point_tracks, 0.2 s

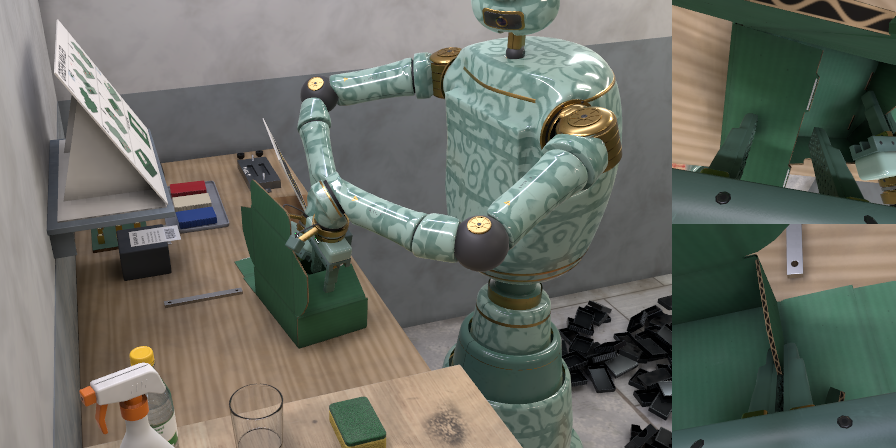R -123 123 1721, -50 85 13, -47 -40 79, 3. L -27 105 1534, -11 74 66, -44 -64 63, 49. Base. Camera 917, -2 -89 -46
0: (307.1, 232.4, 1.705)
1: (282.5, 280.3, 1.712)
2: (278.3, 275.7, 1.729)
10: (328.2, 231.4, 1.455)
11: (314.5, 263.7, 1.556)
12: (329.2, 287.1, 1.512)
base: (0.000, 0.000, 0.000)

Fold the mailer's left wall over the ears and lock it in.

0: (308.3, 236.5, 1.712)
1: (283.4, 284.2, 1.715)
2: (278.8, 279.3, 1.734)
10: (329.7, 240.6, 1.456)
11: (312.5, 264.3, 1.565)
12: (327.5, 292.5, 1.525)
